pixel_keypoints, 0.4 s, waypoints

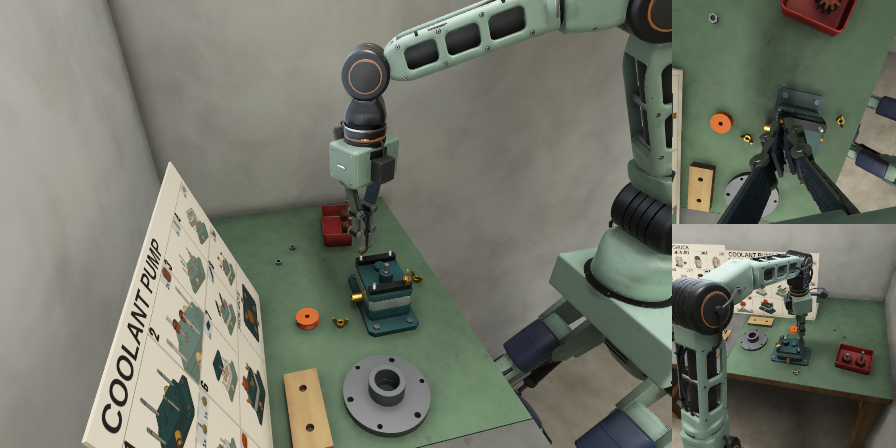R 46 25 698, 1 84 54, 76 -36 54, 2. Base. Camera 522, -2 -84 -54

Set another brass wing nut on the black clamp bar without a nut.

R526433504521526505527520502 B500500500
